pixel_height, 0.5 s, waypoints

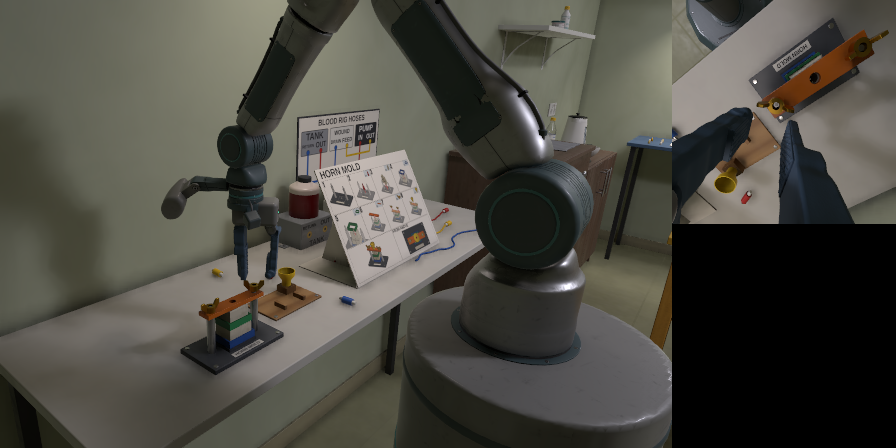R -153 418 901, 0 100 0, -100 0 -1, 36. Base. Camera 542, 2 33 94, 100 -5 0

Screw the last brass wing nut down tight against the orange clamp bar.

R266278123500511500501 B500500500
